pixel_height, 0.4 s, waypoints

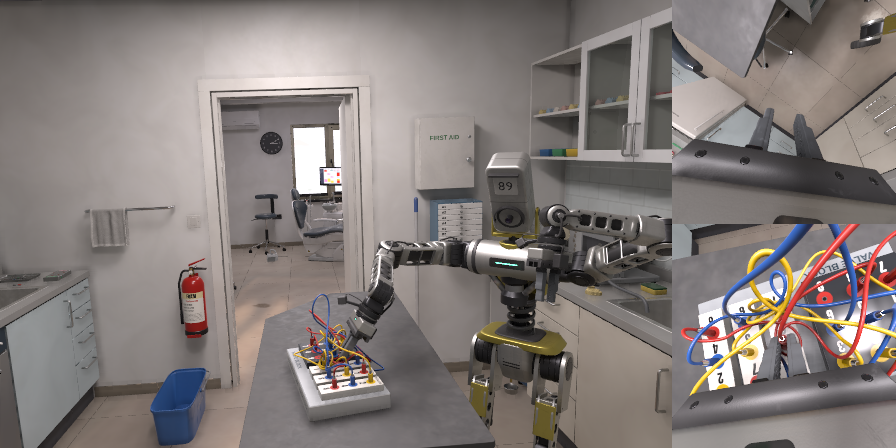R -1 578 1309, -55 83 -10, -18 0 98, 11. L 523 389 1186, -16 97 -18, 89 22 39, 29. Base. Camera 679, -1 15 99, 100 4 0

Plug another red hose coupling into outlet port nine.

R342357089500500499489 L545296289 B500500500
